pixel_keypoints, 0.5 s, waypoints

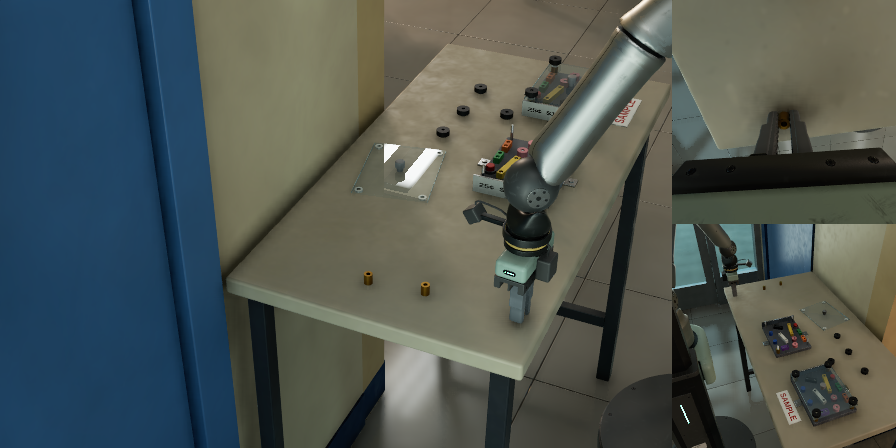R 277 129 1624, 3 82 57, 52 -50 70, 13. Camera 1849, -3 -82 -57

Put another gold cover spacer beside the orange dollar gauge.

R689495490680599493686589488
